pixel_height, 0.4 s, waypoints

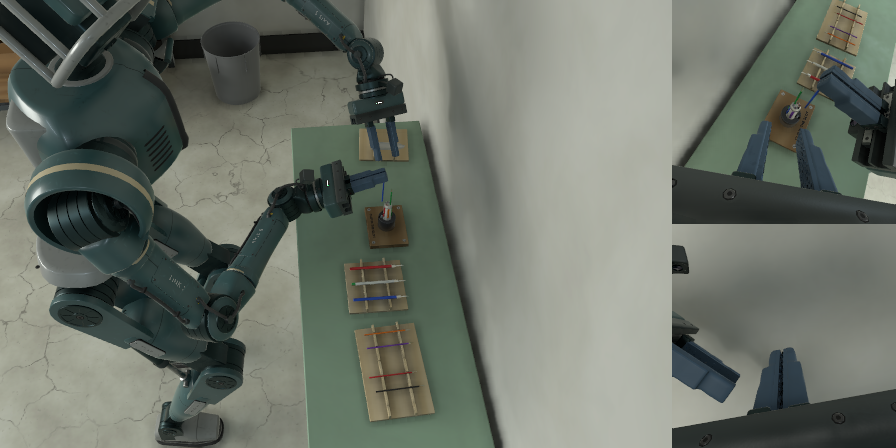R 87 980 889, 95 -31 9, 10 0 -100, 2. L 102 991 965, 22 75 -62, -94 0 -33, 28. Base. Camera 1154, 0 79 62, 100 0 0

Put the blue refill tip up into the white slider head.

R384175172500500500498 L385152162 B500500500
